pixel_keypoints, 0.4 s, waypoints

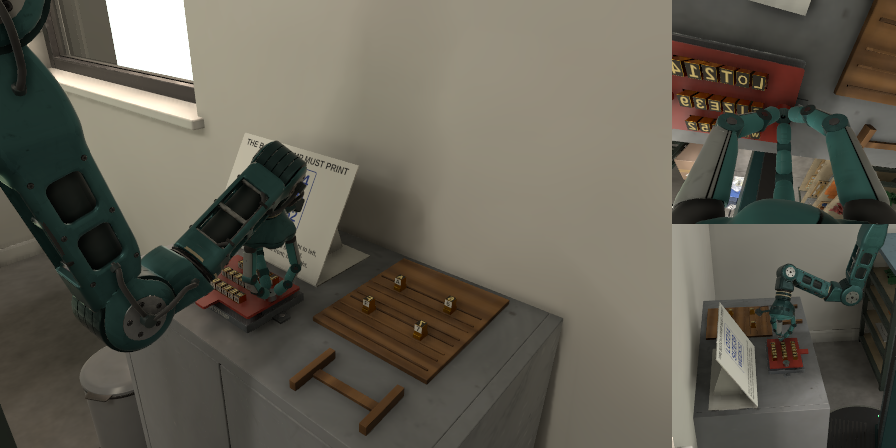R -113 107 865, 1 90 43, 48 37 -79, 13, tips 0 -15 153, 13 8 152, -12 7 152. Base. Camera 1426, 0 -90 -43

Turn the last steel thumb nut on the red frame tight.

R428499502438584506429601498t500500499i500500500m500501501 B500500500
